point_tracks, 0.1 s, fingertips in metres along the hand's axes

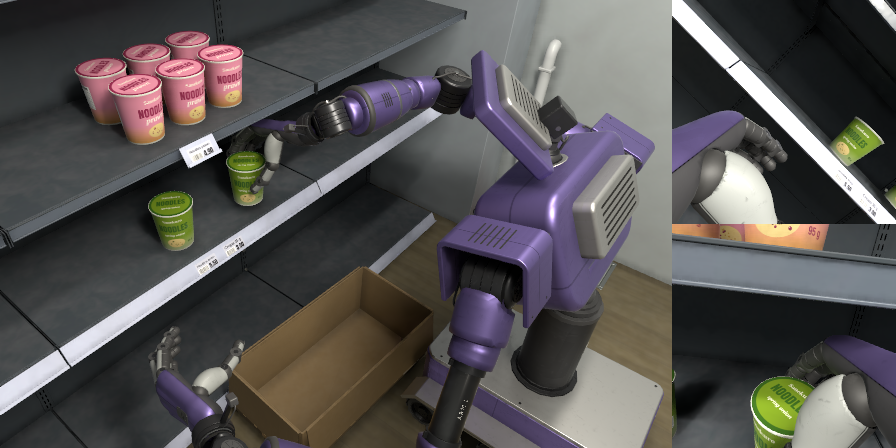R -270 -151 1631, -53 76 38, -59 -65 49, 100, tips 26 21 218, 36 149 219, 7 145 219, -22 143 213, -48 156 191. L -328 297 1371, 15 -51 84, 99 13 -10, 140, tips 26 1 217, 37 -165 220, 7 -165 219, -22 -166 213, -48 -165 188. Camera 1735, 3 -78 -63
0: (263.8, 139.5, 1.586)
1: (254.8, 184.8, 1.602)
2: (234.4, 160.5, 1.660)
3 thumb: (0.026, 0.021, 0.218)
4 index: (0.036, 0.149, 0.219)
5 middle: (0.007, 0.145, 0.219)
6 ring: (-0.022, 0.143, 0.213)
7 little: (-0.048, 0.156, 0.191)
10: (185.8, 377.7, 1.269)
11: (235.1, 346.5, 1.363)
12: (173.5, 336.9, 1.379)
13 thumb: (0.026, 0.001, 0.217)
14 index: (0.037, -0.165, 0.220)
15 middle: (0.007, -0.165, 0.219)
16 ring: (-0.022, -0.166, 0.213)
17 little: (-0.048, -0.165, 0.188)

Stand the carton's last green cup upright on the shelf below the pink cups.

0: (263.8, 140.4, 1.588)
1: (253.5, 184.1, 1.607)
2: (235.7, 162.8, 1.659)
3 thumb: (0.027, 0.030, 0.217)
4 index: (0.036, 0.146, 0.219)
5 middle: (0.007, 0.141, 0.218)
7 little: (-0.048, 0.157, 0.191)
17 little: (-0.048, -0.168, 0.187)
